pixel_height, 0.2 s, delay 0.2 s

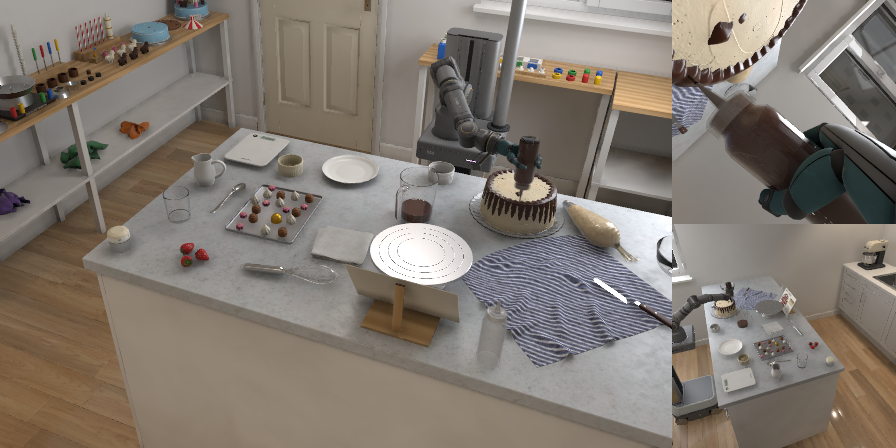R 566 915 1628, 28 4 -96, 96 0 28, 30, tips 13 19 104, 18 65 105, 4 57 105. Base. Camera 1162, 1 57 82, 100 -1 0

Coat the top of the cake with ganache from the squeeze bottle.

R512160248500500500478t503531489i499479495m500490496 B500500500
